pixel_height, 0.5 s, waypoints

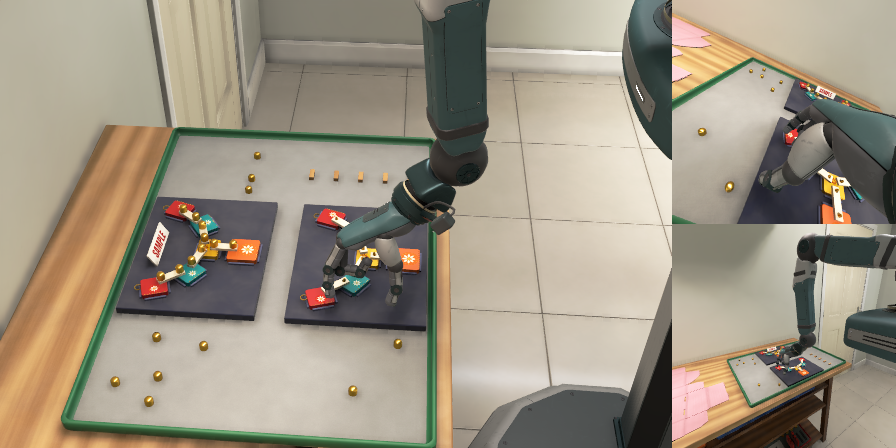R 27 883 866, -7 94 -34, -98 0 19, 48, tips 15 4 124, 15 90 125, 7 43 74. Base. Camera 945, -1 66 75, 100 1 0

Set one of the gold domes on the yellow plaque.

R355370033501474500468t502522483i502478482m500500499 B500500500
